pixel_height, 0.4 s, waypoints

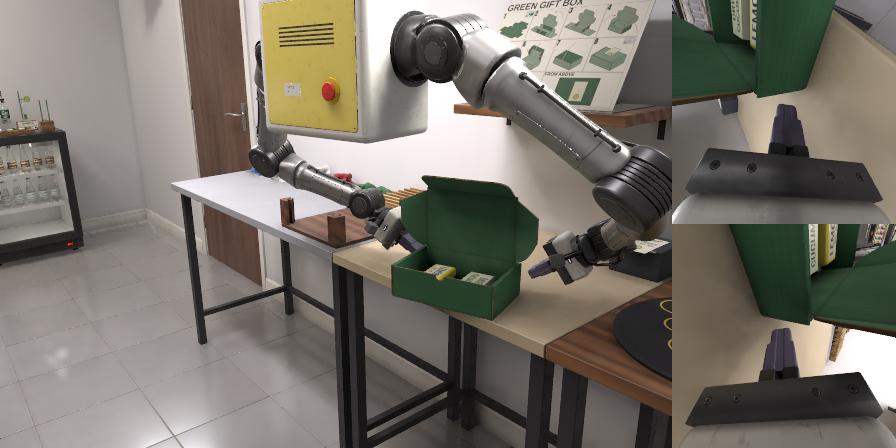R 423 481 1183, -67 56 49, -45 -83 33, 0. L 181 482 1365, 66 56 -50, -45 83 33, 0. Base. Camera 540, -1 29 96, 100 4 0

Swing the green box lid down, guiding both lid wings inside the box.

R525284033502500502500 L413261033499500498501 B500500500
